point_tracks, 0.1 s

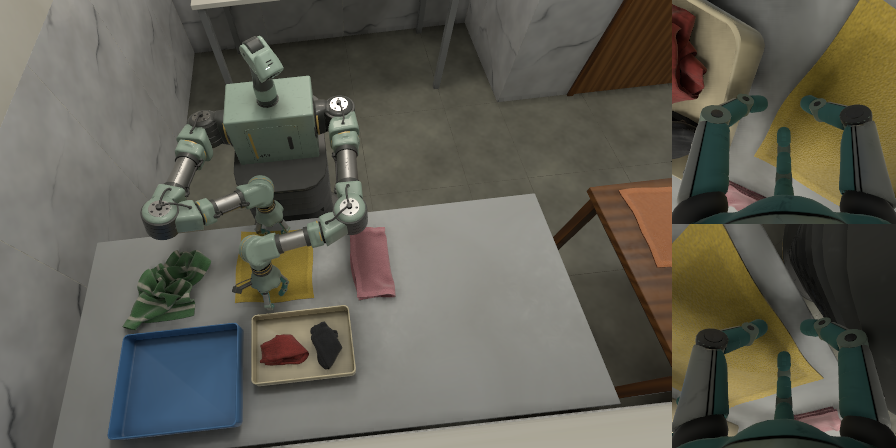R -212 14 1369, 5 47 88, 85 -49 21, 44, tips 0 -30 147, 26 15 147, -26 15 147. L -204 233 1246, 7 68 73, -87 -31 37, 44, tips 0 30 147, 26 -15 147, -26 -15 147. Base. Camera 2029, -5 -48 -88
0: (267.4, 209.8, 1.263)
1: (266.4, 231.5, 1.362)
2: (282.4, 222.5, 1.375)
3: (0.000, -0.030, 0.147)
4: (0.026, 0.015, 0.147)
5: (-0.026, 0.015, 0.147)
10: (263.6, 273.9, 1.158)
11: (263.2, 292.1, 1.258)
12: (279.4, 299.7, 1.234)
13: (0.000, 0.030, 0.147)
14: (0.026, -0.015, 0.147)
15: (-0.026, -0.015, 0.147)
base: (0.000, 0.000, 0.000)

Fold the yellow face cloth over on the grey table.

0: (268.1, 211.6, 1.274)
1: (267.1, 233.0, 1.373)
2: (283.0, 224.1, 1.386)
5: (-0.026, 0.015, 0.146)
10: (264.7, 275.3, 1.169)
11: (264.1, 293.5, 1.268)
12: (280.2, 301.1, 1.244)
14: (0.026, -0.015, 0.146)
